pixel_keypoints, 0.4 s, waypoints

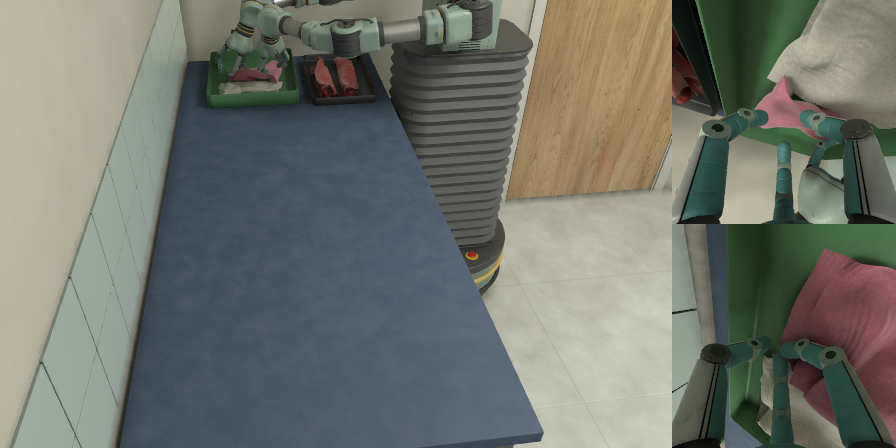R -376 -528 2082, -41 79 45, 91 41 11, 11, tips 0 -25 146, 8 0 142, -8 0 142. L -227 -551 2040, -11 31 94, -50 80 -32, 43, tips 0 29 146, 25 -15 147, -26 -14 147. Base. Camera 874, 0 -80 -61

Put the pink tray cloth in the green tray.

R404227500390273500396276500t500500500i489498494m510498495 L439202461430251457443231463i500500500m500499500
